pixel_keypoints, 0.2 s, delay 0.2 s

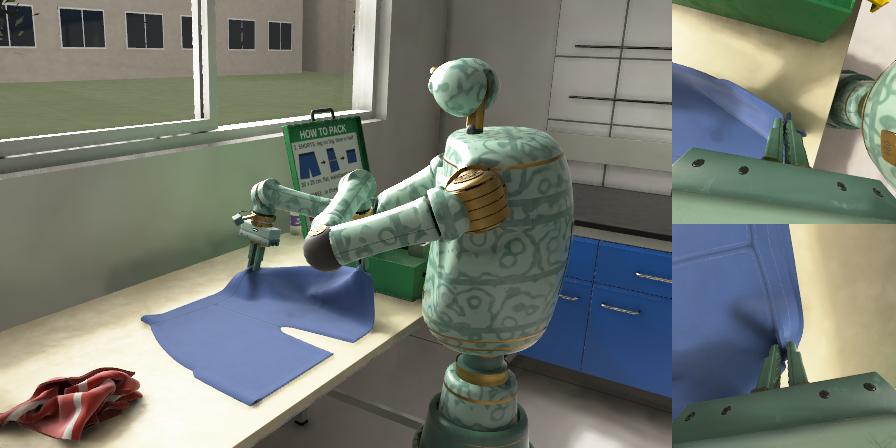R -232 118 1852, -21 96 19, -80 -28 53, 10. L 67 101 1655, 8 91 42, 82 18 -55, 5. Base. Camera 684, 3 -96 -27

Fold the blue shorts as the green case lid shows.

R423496493419558497414554495 L512494475521560476510556479 B500500500
